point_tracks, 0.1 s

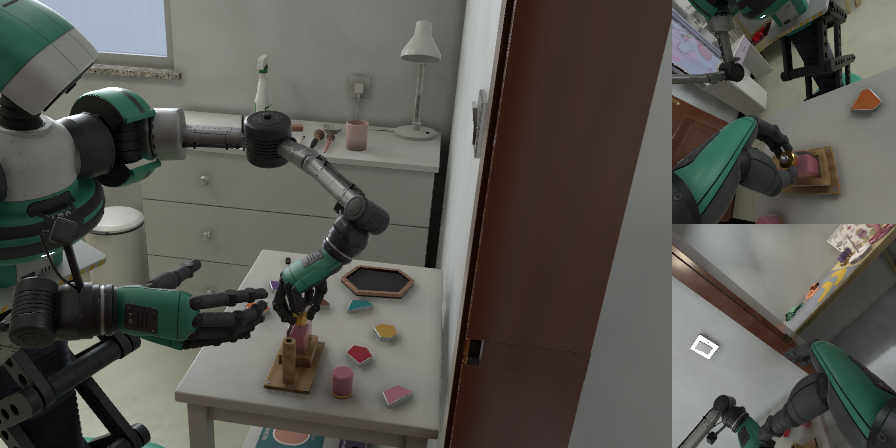R -143 74 820, 59 -24 78, 80 32 -51, 96, tips 15 -12 123, 21 106 124, 4 106 125, -13 107 122, -28 104 102. L -63 162 1141, -5 91 40, 97 -4 23, 19, tips 17 -31 124, 24 -65 125, 6 -63 124, -10 -41 57, -21 -40 52. Camera 708, 4 -91 -41
0: (147.5, 313.3, 0.727)
1: (192.5, 265.0, 0.849)
2: (256.9, 298.2, 0.791)
3: (0.015, -0.012, 0.123)
4: (0.021, 0.106, 0.124)
5: (0.004, 0.106, 0.125)
6: (-0.013, 0.107, 0.122)
7: (-0.028, 0.104, 0.102)
10: (302.0, 253.5, 1.093)
11: (310.4, 312.8, 1.145)
12: (289.2, 314.5, 1.137)
13: (0.017, -0.031, 0.124)
14: (0.024, -0.065, 0.125)
15: (0.006, -0.063, 0.124)
16: (-0.010, -0.041, 0.057)
17: (-0.021, -0.040, 0.052)

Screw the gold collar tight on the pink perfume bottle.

0: (147.7, 313.2, 0.727)
1: (192.6, 264.9, 0.850)
2: (257.0, 298.0, 0.791)
10: (301.8, 254.0, 1.092)
11: (306.6, 314.0, 1.142)
12: (293.4, 313.8, 1.140)
13: (0.016, -0.050, 0.118)
14: (0.022, -0.054, 0.122)
15: (0.006, -0.055, 0.121)
17: (-0.021, -0.041, 0.051)
